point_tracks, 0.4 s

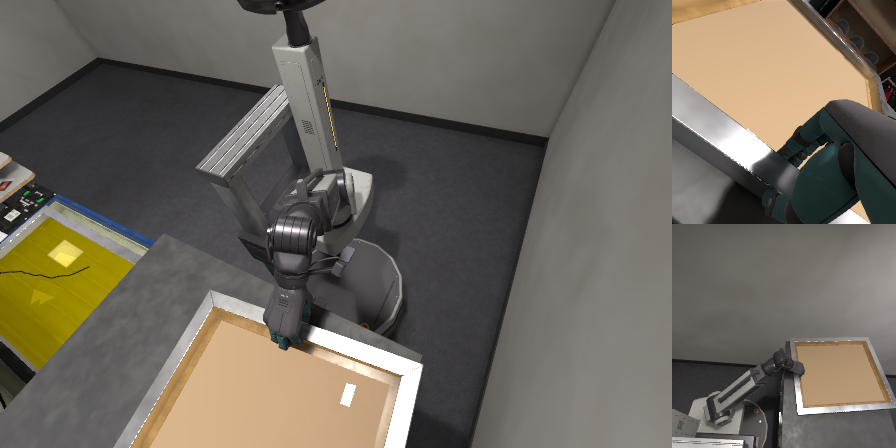R -73 225 680, 15 57 81, -36 79 -49, 28, tips 13 26 122, 20 69 123, 4 70 123, -13 70 120, -28 65 108. Camera 1871, -16 -57 -81
0: (285.5, 309.4, 0.583)
1: (305.4, 318.5, 0.692)
2: (296.0, 340.1, 0.669)
3: (0.013, 0.026, 0.122)
4: (0.020, 0.069, 0.123)
5: (0.004, 0.070, 0.123)
6: (-0.013, 0.070, 0.120)
7: (-0.028, 0.065, 0.108)

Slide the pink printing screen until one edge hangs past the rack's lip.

0: (323.5, 302.7, 0.579)
1: (337.2, 316.6, 0.684)
2: (330.0, 330.9, 0.669)
3: (0.020, 0.062, 0.105)
4: (0.020, 0.046, 0.117)
5: (0.005, 0.059, 0.119)
6: (-0.012, 0.063, 0.118)
7: (-0.027, 0.064, 0.108)
